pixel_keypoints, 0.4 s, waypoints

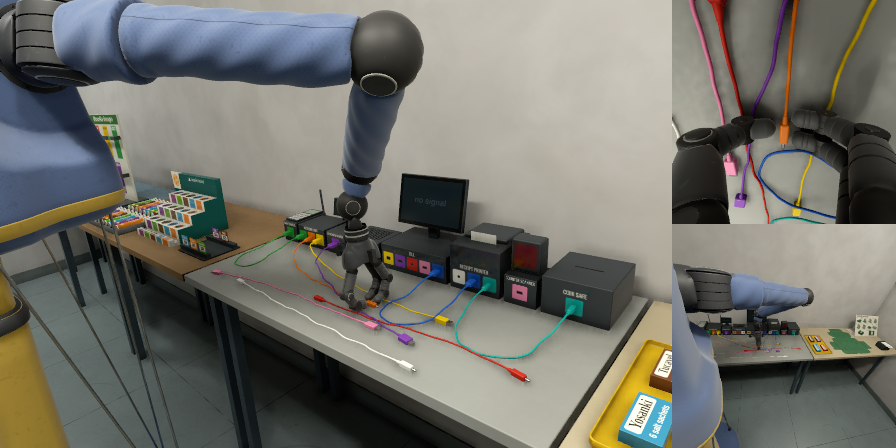R 83 207 1181, 17 96 23, 72 -28 64, 18, tips 0 -21 158, 15 18 158, -15 20 160. Base. Camera 570, -9 -95 -31

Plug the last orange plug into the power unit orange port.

R524553501528622503535616498t500506501i500497502m500493500 B500500500
